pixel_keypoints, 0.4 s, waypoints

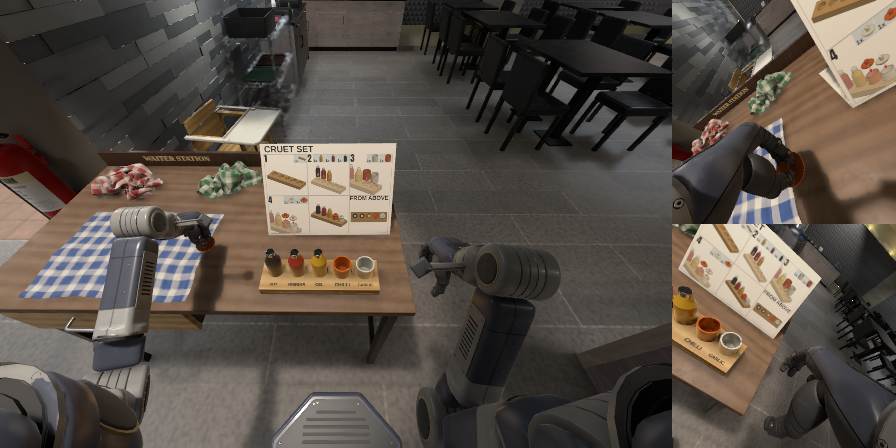R 210 111 536, 0 66 75, 1 -75 66, 68, tips 15 5 124, 24 88 126, 6 89 125, -10 40 66, -22 39 60. L -384 49 702, -1 66 75, 14 74 -65, 7, tips 15 -35 124, 24 -53 125, 7 -60 125, -10 -41 57, -22 -41 51. Base. Head 0 49. Camera 1460, 0 -66 -75

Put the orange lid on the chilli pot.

R612524501598602496587546504t500500500i500501500m500500500r500500499l500500499 L346454398366508415368500409t502485495i498506498m500507497r500499499l501501501 B500501500 E500500
